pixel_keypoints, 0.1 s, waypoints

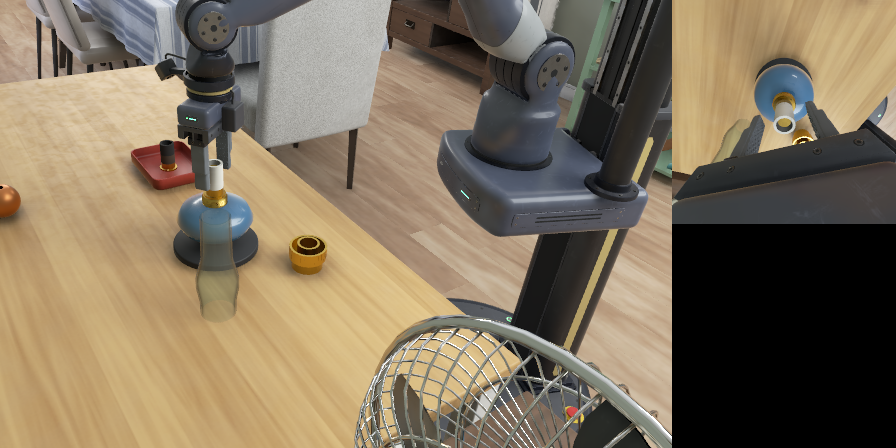R -185 -80 910, -7 83 55, 28 -51 81, 62. Base. Camera 1346, 8 -83 -55

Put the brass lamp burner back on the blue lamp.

R376272477363411470393370486 B501500500
